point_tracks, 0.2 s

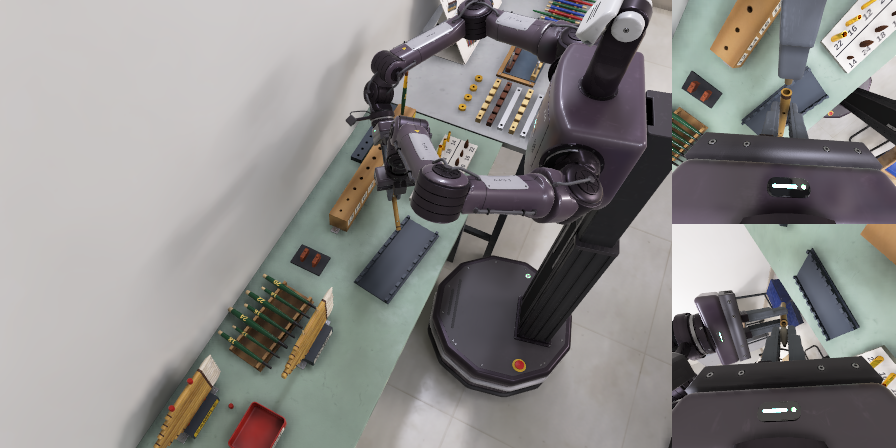R 146 -154 1522, 14 99 -1, -10 2 100, 10. L 158 -79 1514, 1 46 89, 99 -15 7, 12. Base. Camera 2220, -3 -55 -84
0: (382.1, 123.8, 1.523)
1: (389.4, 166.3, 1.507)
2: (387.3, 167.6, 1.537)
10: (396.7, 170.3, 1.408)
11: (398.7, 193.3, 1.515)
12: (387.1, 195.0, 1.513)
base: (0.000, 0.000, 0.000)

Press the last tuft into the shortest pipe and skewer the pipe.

0: (382.2, 127.2, 1.522)
1: (389.4, 170.0, 1.511)
2: (388.0, 170.8, 1.531)
10: (396.8, 170.3, 1.408)
11: (396.5, 193.7, 1.515)
12: (389.3, 194.8, 1.514)
